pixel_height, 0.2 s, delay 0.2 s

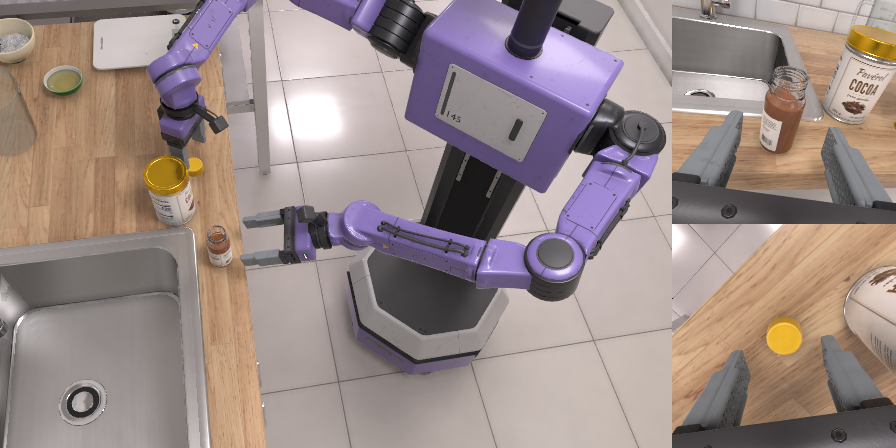R -234 1012 798, 0 100 0, -34 0 -94, 64. L -98 1008 585, -96 28 -2, -3 0 100, 70. Camera 1079, 5 85 53, 100 -6 0

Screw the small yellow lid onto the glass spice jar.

R190156042500500500500 L235245055500499500500
